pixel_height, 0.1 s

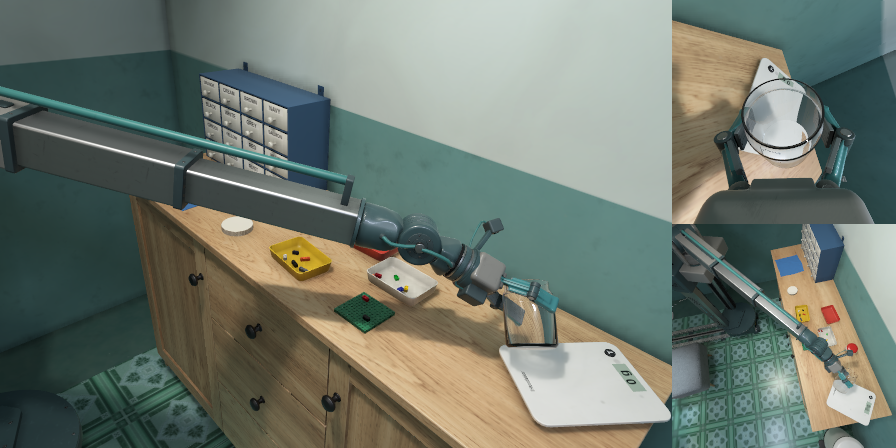R 351 502 634, 88 44 -19, 22 -72 -66, 78. Camera 613, 2 49 87, 100 -4 0

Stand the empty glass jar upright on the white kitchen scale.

R556321108542520490490
